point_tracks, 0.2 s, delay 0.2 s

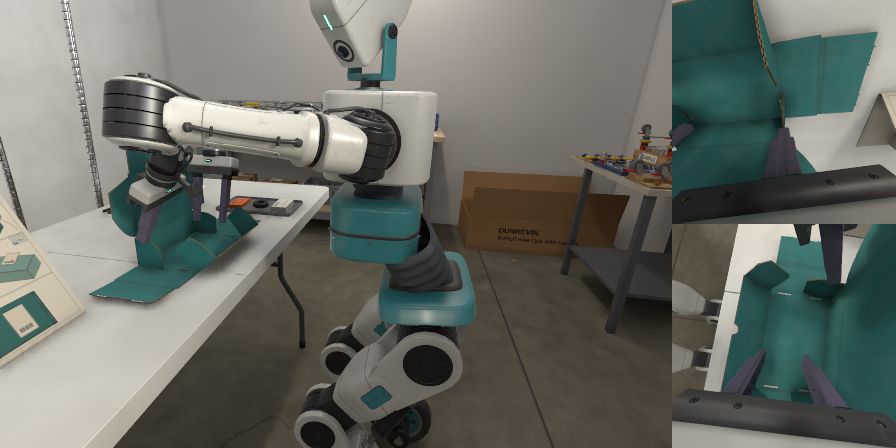R -346 -18 1037, -8 100 4, -98 -9 20, 67. L -453 29 894, -46 75 47, -24 41 -88, 0. Base. Camera 1157, 2 -94 -33
0: (211.7, 172.6, 1.032)
1: (223.1, 218.0, 1.029)
2: (194.3, 215.2, 1.046)
10: (154.8, 195.3, 0.837)
11: (139.7, 237.1, 0.885)
12: (145.5, 233.4, 0.902)
base: (0.000, 0.000, 0.000)

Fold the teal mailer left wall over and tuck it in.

0: (233.3, 157.0, 1.053)
1: (246.4, 201.2, 1.064)
2: (219.3, 198.8, 1.082)
10: (155.6, 200.0, 0.840)
11: (141.4, 242.3, 0.887)
12: (147.2, 238.5, 0.904)
